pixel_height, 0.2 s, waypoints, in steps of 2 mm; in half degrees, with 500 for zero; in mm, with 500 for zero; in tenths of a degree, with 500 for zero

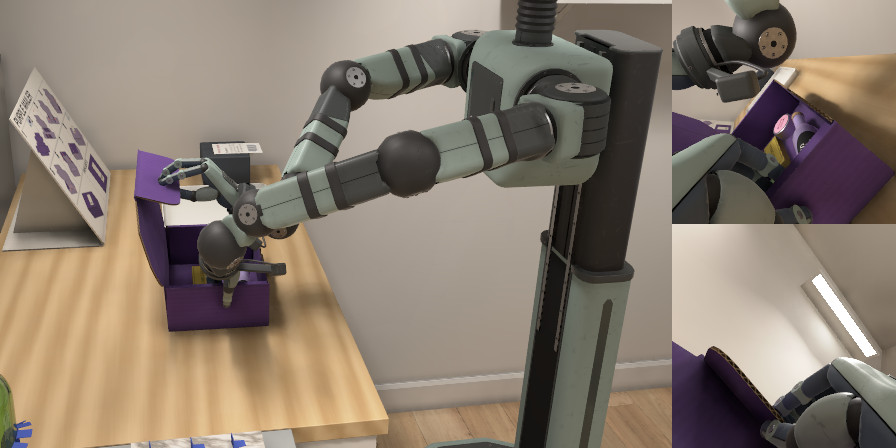R -259 511 1346, -97 14 -19, -13 -99 -3, 1, tips 12 35 103, 15 48 107, 1 49 107, -10 47 103. L -155 672 1275, -3 98 21, 18 21 -96, 4, tips 11 -27 104, 18 -44 105, 1 -43 105, -11 -45 102. Base. Camera 1530, 1 39 92, 100 -3 0

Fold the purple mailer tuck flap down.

R166195502499500500499t504523488i501482492m502487494r501495498 L226295429500500500496t503480493i499507497m503512493r500503499 B500500500
